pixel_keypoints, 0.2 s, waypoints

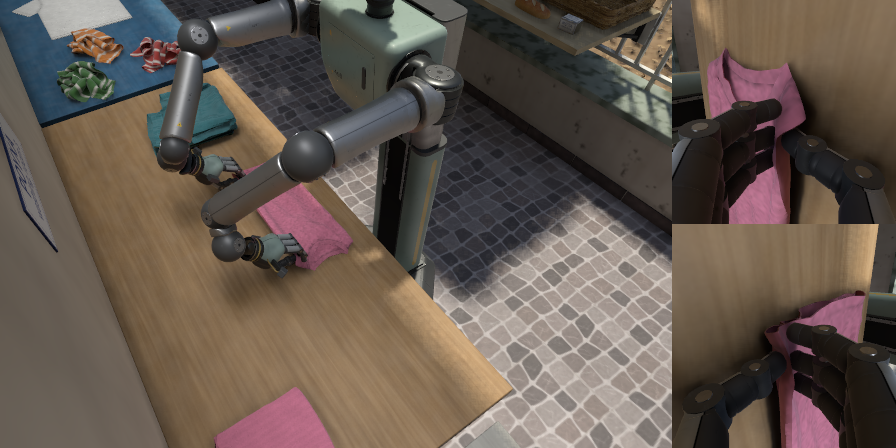R -309 -141 1454, 59 16 79, 60 -75 -29, 0, tips 0 -7 142, 23 11 146, 0 11 145, -23 11 147. L -110 87 1263, 59 16 79, -59 75 29, 0, tips 0 7 142, 23 -11 146, 0 -11 146, -23 -11 147. Base. Camera 1898, -1 -64 -77

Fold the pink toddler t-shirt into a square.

R370416500399435500402427500t500508496i500500500m500487494r500500500 L427539500t500492496i500500500m500512495r500500500 B500500500
